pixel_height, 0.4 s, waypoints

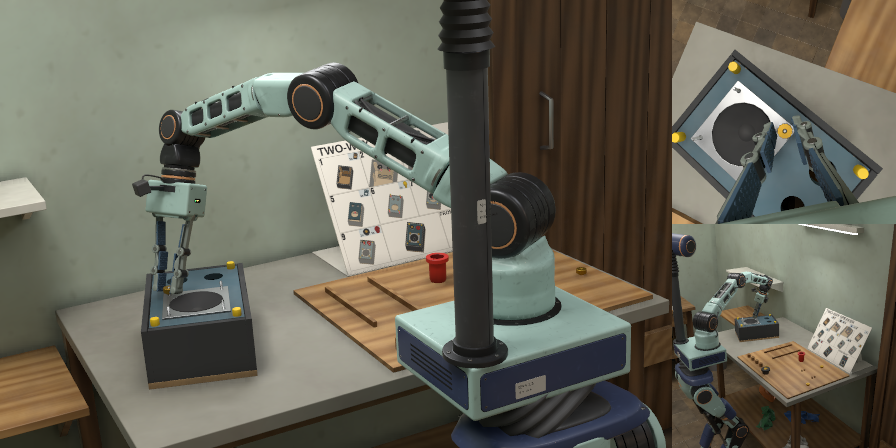R -354 654 1743, -16 94 -29, -88 -1 47, 26. Base. Camera 796, -2 31 95, 100 7 0

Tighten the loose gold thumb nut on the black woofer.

R166277148519437496500 B500500500
